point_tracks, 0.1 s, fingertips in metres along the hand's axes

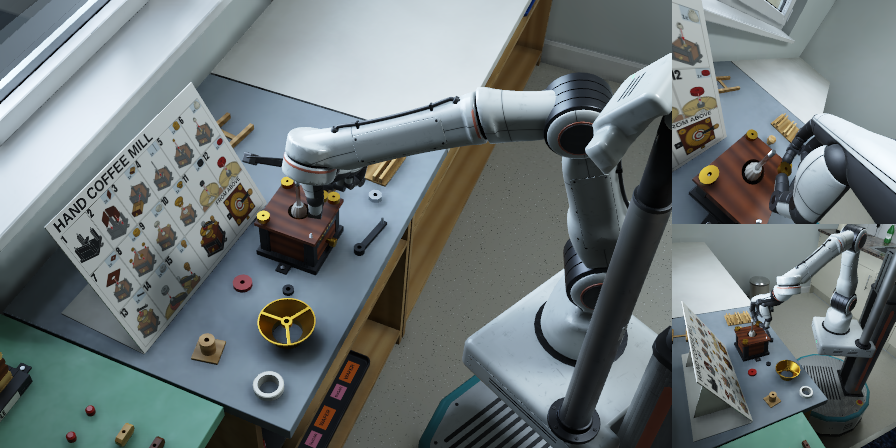R -24 -44 1747, -1 65 76, 28 -73 62, 7, tips 25 46 154, 25 86 156, 9 63 90, -15 60 80, -31 59 72. Base. Camera 1389, -1 -67 -74
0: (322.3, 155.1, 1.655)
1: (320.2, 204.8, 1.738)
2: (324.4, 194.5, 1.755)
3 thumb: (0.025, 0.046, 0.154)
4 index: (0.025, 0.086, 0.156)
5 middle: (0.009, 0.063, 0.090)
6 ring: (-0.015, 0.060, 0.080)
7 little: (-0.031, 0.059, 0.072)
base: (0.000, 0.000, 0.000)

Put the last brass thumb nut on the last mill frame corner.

0: (314.3, 173.4, 1.626)
1: (313.3, 221.8, 1.711)
2: (317.8, 214.4, 1.723)
3 thumb: (0.025, 0.051, 0.152)
4 index: (0.026, 0.081, 0.154)
5 middle: (0.009, 0.063, 0.089)
6 ring: (-0.015, 0.060, 0.079)
7 little: (-0.030, 0.059, 0.073)
